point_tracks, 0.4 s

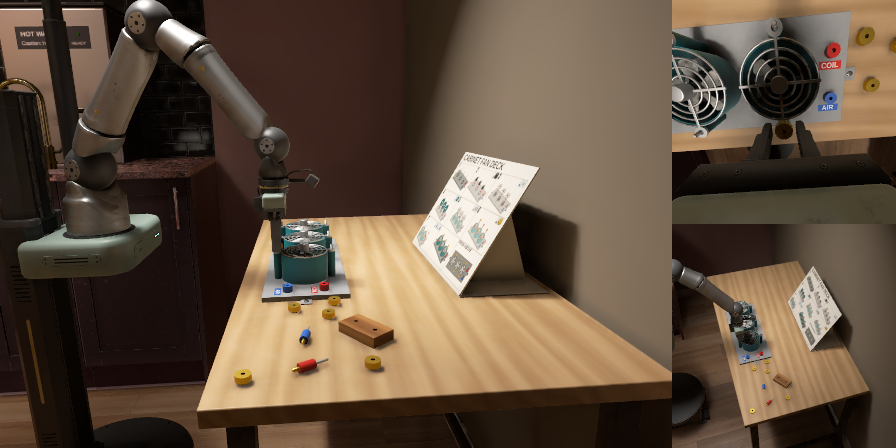R -134 46 1053, 2 97 22, 8 22 -97, 33. Camera 374, -2 -97 -23
0: (273.3, 191.1, 1.026)
1: (276.6, 240.2, 1.079)
2: (275.6, 246.3, 1.028)

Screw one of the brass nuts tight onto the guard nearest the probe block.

0: (273.7, 191.0, 1.027)
1: (267.6, 241.6, 1.068)
2: (285.0, 244.8, 1.038)
